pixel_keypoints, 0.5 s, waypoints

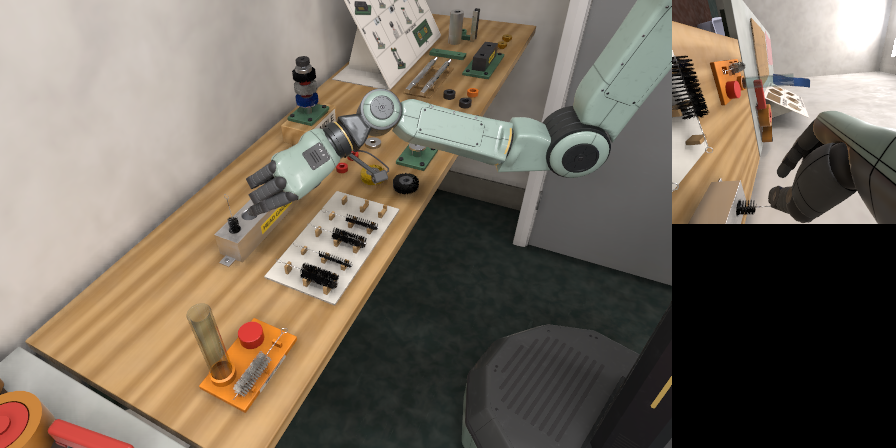R -134 -35 886, -75 41 52, -37 39 -84, 5, tips 19 39 149, 21 74 150, 8 53 89, -13 49 80. Base. Camera 684, -7 -74 -67

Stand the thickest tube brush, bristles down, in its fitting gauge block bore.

R455419500440499502430506498t500499500i500500500m500500500r500500500 B500500500
